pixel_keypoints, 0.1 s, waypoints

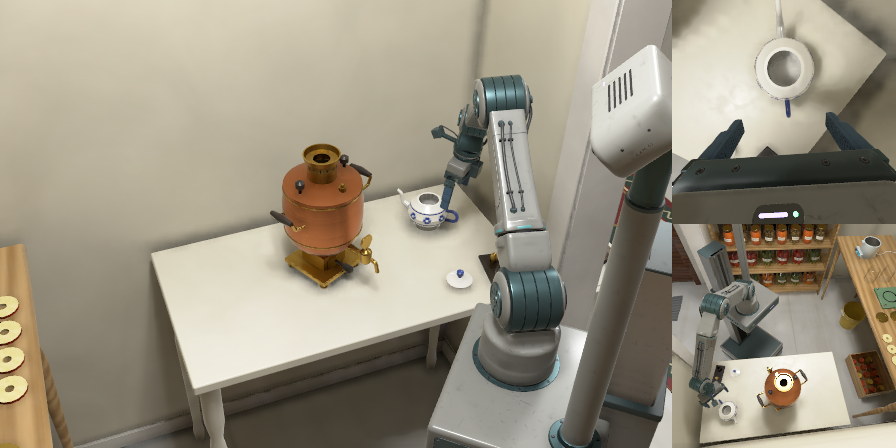R 303 -81 2060, -12 73 68, 52 -54 67, 110. Base. Camera 1356, 0 -78 -62

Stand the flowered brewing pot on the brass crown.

R630407511608481511630442510 B500500500
